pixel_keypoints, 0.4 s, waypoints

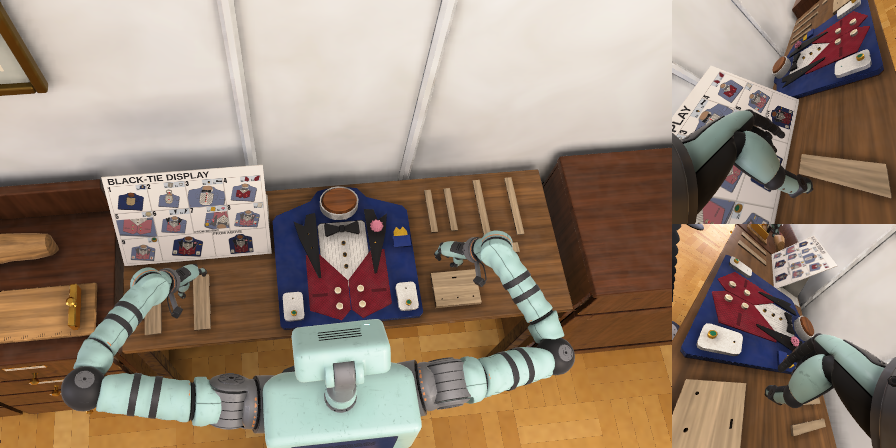R 298 101 1891, -3 41 91, -88 -45 17, 14, tips 13 21 104, 13 59 106, 6 37 62. L -375 159 1841, -4 41 91, -63 70 -34, 44, tips 13 -1 104, 13 -78 105, 5 -36 62. Base. Camera 2761, 3 -40 -91

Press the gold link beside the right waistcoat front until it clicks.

done
